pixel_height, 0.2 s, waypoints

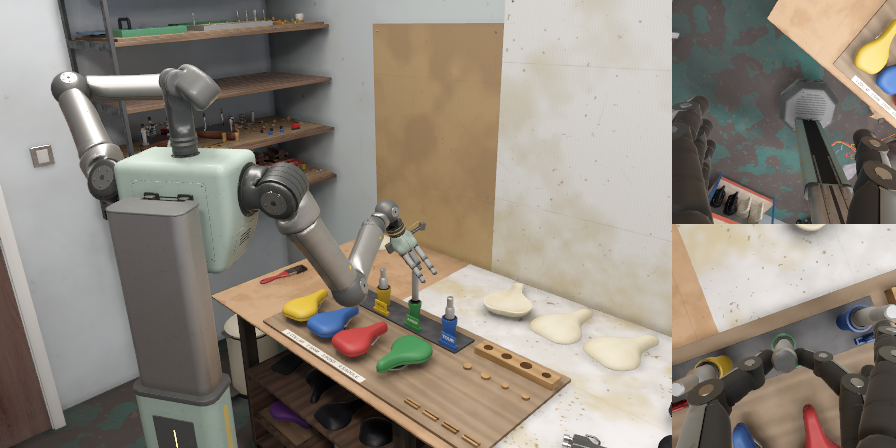R 217 841 1733, 38 91 15, 42 -3 -91, 14, tips 0 -16 144, 23 85 142, 0 15 146, -23 82 144. L -516 521 1824, 0 100 0, 96 0 -29, 126, tips 0 76 145, 23 -74 147, 0 -74 147, -23 -74 147. Base. Camera 1059, -2 36 93, 100 5 0

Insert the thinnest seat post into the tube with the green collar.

R413267212500500500487t500526487i500500500m500463477r500500500 L186176537 B500500500
